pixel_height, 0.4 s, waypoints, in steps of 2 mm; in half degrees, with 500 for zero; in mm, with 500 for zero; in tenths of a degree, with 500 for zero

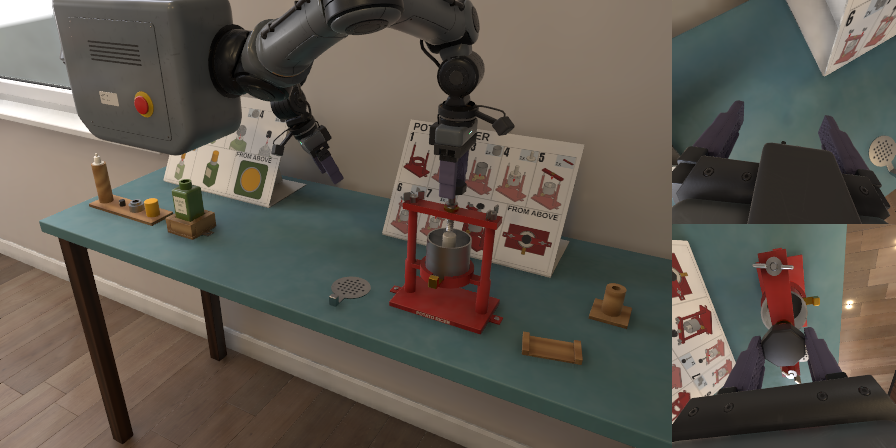R 208 422 985, 0 100 0, -49 0 -87, 49. L -26 540 1366, 46 89 6, 31 -9 -94, 94. Base. Camera 1549, -1 45 89, 100 2 0

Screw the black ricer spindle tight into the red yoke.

R452186563499598500490 L330171504 B500500500
